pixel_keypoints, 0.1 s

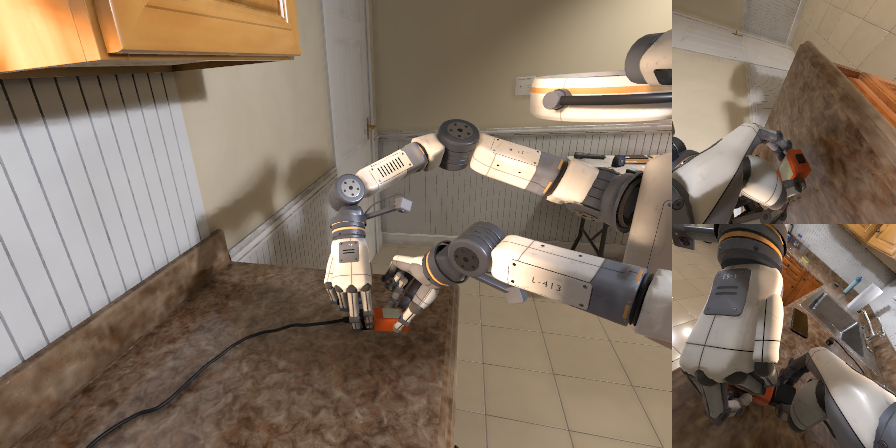R 50 162 660, 14 92 35, -11 37 -92, 22, tips 7 26 123, 23 62 125, 4 65 125, -10 43 56, -22 42 51. L 101 157 664, -54 78 31, -6 34 -94, 31, tips 26 -21 124, 31 -67 126, 12 -66 124, -10 -43 56, -22 -42 51. Camera 478, -8 -92 -37

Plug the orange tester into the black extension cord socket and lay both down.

R522546498532630489531644510t513547476i497474489m501475488r500500500l500500499 L596557496554642505553625484t497451477i489525490m493521491r500500500l501501500
